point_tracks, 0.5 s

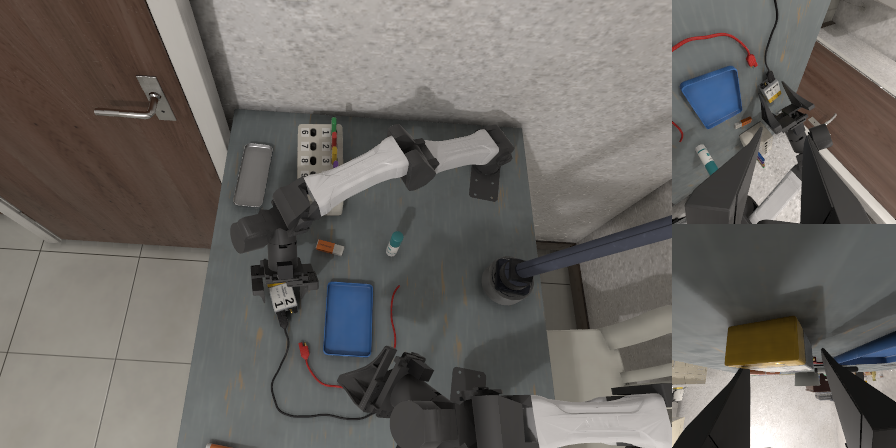R -113 152 976, 0 94 34, 98 -7 19, 75. L 27 261 754, -62 -31 73, -65 -33 -69, 44. Camera 988, 4 -39 -92
0: (279.4, 242.3, 0.936)
1: (259.1, 296.8, 0.967)
2: (303.9, 292.3, 0.986)
10: (404.3, 428.2, 0.667)
11: (338.8, 380.2, 0.732)
12: (363.1, 383.7, 0.776)

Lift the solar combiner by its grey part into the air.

0: (280.5, 245.2, 0.941)
1: (260.3, 299.1, 0.974)
2: (304.7, 294.7, 0.992)
